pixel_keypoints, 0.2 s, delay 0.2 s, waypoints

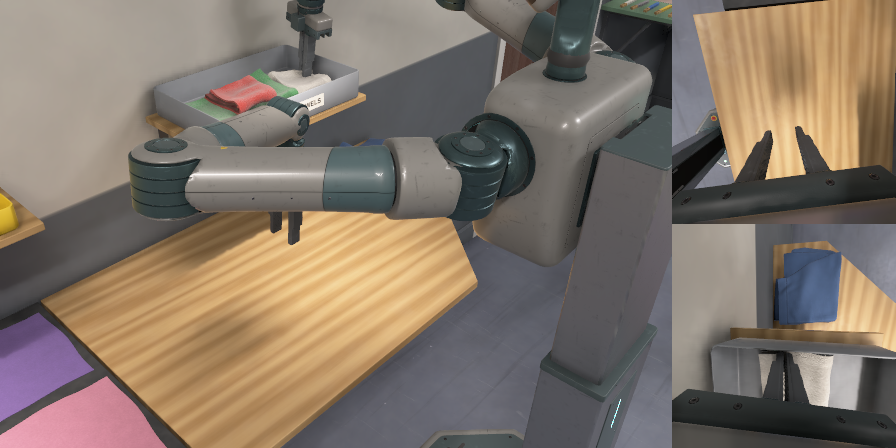R -80 -399 1720, -10 75 66, 62 56 -55, 4. L -105 16 1358, -5 80 60, -73 -44 53, 42. Base. Camera 1015, 0 -83 -56

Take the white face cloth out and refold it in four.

R477156463464214471471224470 L449437500 B500500500
